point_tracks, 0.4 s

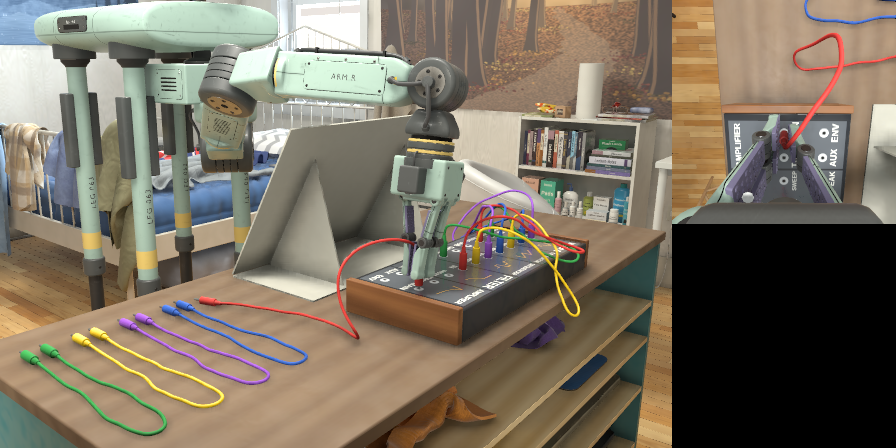R 112 56 923, -11 99 12, -75 -16 64, 10. Base. Camera 368, 0 -97 -24
0: (425.9, 177.6, 0.909)
1: (424.6, 265.6, 0.913)
2: (406.5, 261.4, 0.933)
base: (0.000, 0.000, 0.000)

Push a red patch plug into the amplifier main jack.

0: (425.9, 186.6, 0.912)
1: (422.8, 273.8, 0.918)
2: (407.6, 270.1, 0.934)
